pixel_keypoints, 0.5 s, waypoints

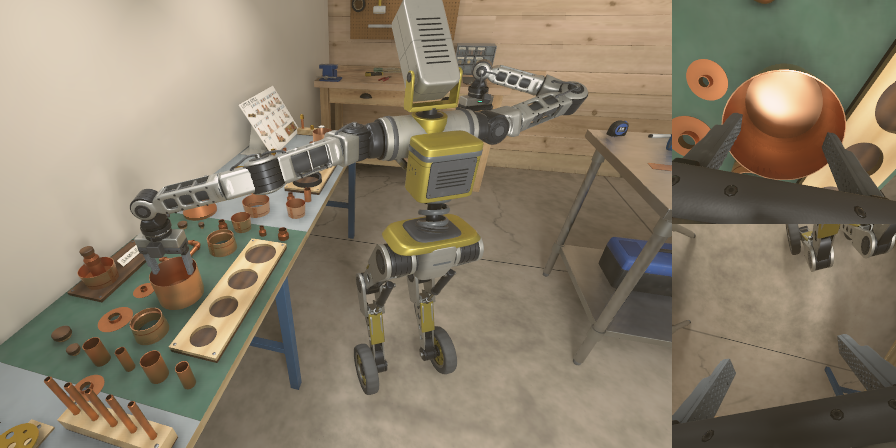R 514 -366 1293, 2 82 57, -97 16 -20, 110. L -451 125 930, 1 82 57, 100 1 -3, 86. Base. Camera 720, -2 -82 -57

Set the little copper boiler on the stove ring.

R639308500 L326522512360573511317572512 B501500500
